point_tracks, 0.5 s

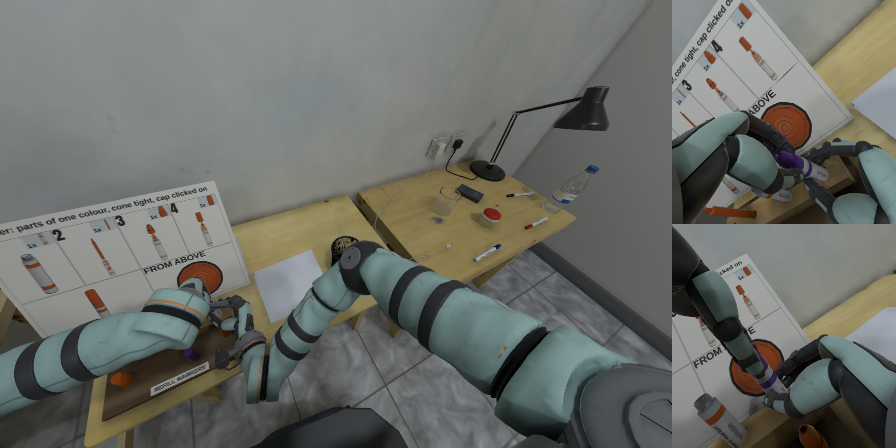R -283 202 529, -96 -5 28, 23 -71 66, 14, tips 13 24 104, 18 51 106, 3 51 105. L -286 176 496, -7 64 77, 59 65 -49, 15, tips 12 -25 104, 18 -54 105, 3 -51 106. Base. Camera 615, 7 -67 -74
0: (259.2, 317.4, 0.495)
1: (210.9, 315.9, 0.517)
2: (219.4, 301.9, 0.540)
3: (0.013, 0.024, 0.104)
4: (0.018, 0.051, 0.106)
5: (0.003, 0.051, 0.105)
10: (181.4, 278.1, 0.405)
11: (208.4, 309.2, 0.488)
12: (203.5, 296.2, 0.505)
13: (0.012, -0.025, 0.104)
14: (0.018, -0.054, 0.105)
15: (0.003, -0.051, 0.106)
base: (0.000, 0.000, 0.000)

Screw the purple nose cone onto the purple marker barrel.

0: (259.1, 317.6, 0.495)
1: (212.5, 313.1, 0.522)
2: (217.6, 304.7, 0.535)
3: (0.014, 0.043, 0.098)
4: (0.018, 0.037, 0.101)
5: (0.003, 0.045, 0.102)
10: (181.8, 277.3, 0.405)
11: (204.1, 306.6, 0.490)
12: (208.9, 297.8, 0.503)
13: (0.014, -0.038, 0.102)
14: (0.017, -0.047, 0.103)
15: (0.003, -0.048, 0.104)
